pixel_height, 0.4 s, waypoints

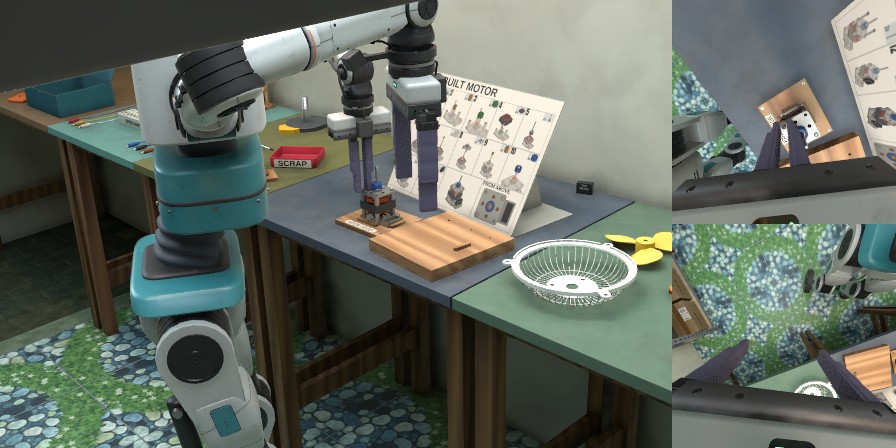R 86 452 1186, 0 100 0, -17 0 99, 128. L 15 678 1798, 0 100 0, 95 0 31, 13. Base. Camera 771, -3 39 92, 100 6 0

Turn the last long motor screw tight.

R414184319 L362184093500502500487 B500500500
